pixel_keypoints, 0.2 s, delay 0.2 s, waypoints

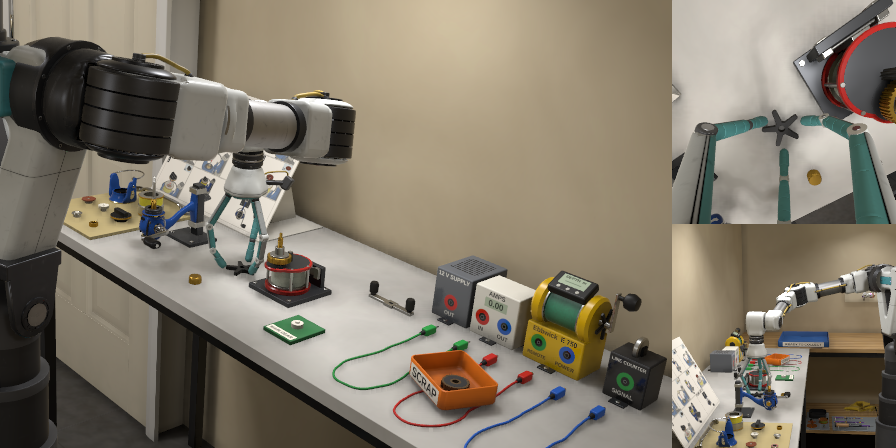R -190 77 1818, -9 94 33, -33 28 -90, 58, tips 0 -35 200, 31 18 200, -30 18 200. Base. Camera 715, 9 -94 -33

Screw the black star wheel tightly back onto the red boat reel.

R409478502409558493400567511t500519500i483491500m516491500 B500500500
